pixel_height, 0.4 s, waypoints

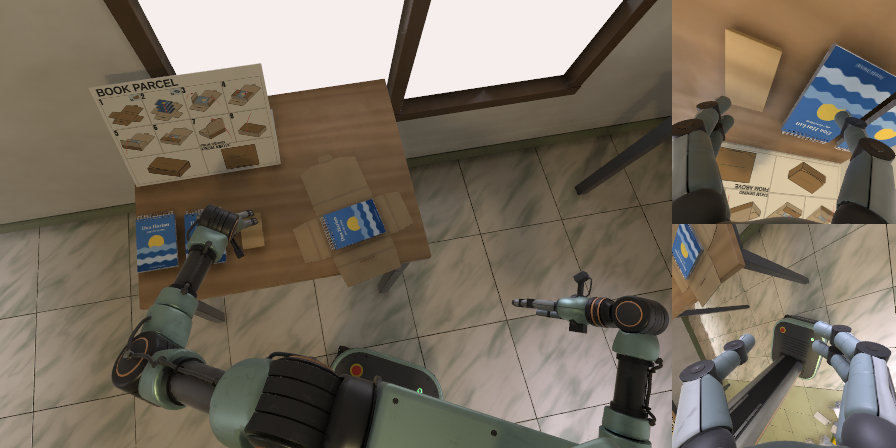R 475 1007 137, -45 87 20, 88 47 -7, 65, tips 0 -41 146, 12 40 147, -12 40 147. L -266 1085 347, -13 96 26, -88 1 -47, 116, tips 0 67 146, 12 -66 147, -12 -66 147. Base. Camera 1151, 1 95 32, 100 -2 0

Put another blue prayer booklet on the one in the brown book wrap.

R530305144500500500501t500500500i500500500m500500500 L200231064501538502499t500499500i500500500m500501500 B500500500
